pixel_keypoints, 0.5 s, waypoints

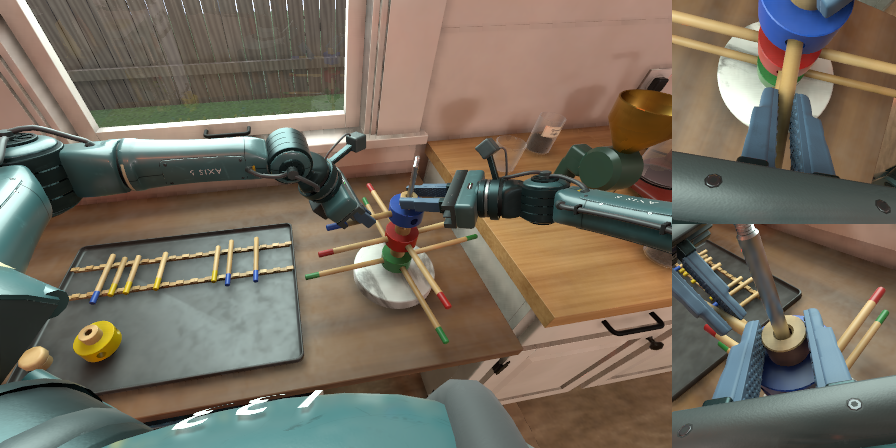R 139 -51 583, -83 -7 55, 46 -63 63, 30. L 57 -12 585, 60 40 69, 32 67 -67, 11. Base. Head 21 45. Camera 622, 0 -71 -71

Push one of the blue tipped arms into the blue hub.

R636466510564474512571456503 L502439509543489512539479499 B500500500 E499500
